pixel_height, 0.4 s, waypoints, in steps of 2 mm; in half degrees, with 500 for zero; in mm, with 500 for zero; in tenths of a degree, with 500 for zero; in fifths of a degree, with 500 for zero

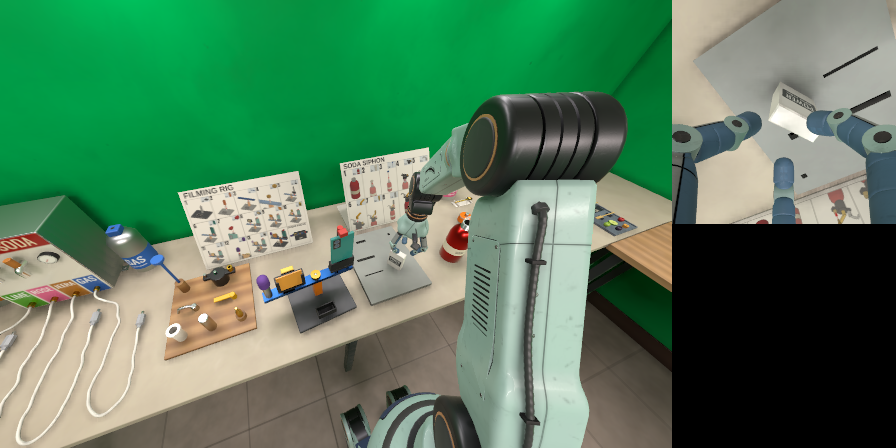R 235 601 474, 0 100 -1, -76 0 65, 42, tips 0 -29 146, 25 14 146, -25 14 147. Base. Head -19 46. Camera 1520, 0 72 70, 100 0 0

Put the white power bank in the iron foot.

R401255437500500500500t500500500i500500500m500500500
